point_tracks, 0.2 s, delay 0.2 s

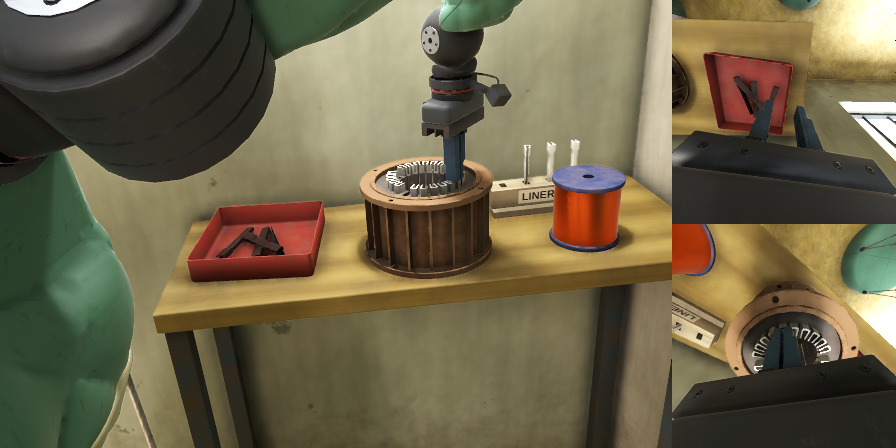R 187 -82 954, 10 90 42, -62 39 -68, 2. L -243 -104 963, 10 90 42, -98 1 20, 30. Base. Camera 492, -10 -90 -42
0: (452.2, 95.6, 0.904)
1: (457.2, 168.8, 0.962)
2: (450.4, 173.4, 0.947)
10: (165.8, 81.7, 0.913)
11: (167.2, 157.9, 0.968)
12: (196.6, 156.7, 0.958)
base: (0.000, 0.000, 0.000)

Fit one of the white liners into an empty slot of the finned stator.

0: (457.0, 87.7, 0.904)
1: (462.4, 161.0, 0.963)
2: (453.9, 166.2, 0.946)
10: (166.4, 81.9, 0.914)
11: (167.8, 158.0, 0.968)
12: (197.2, 156.9, 0.959)
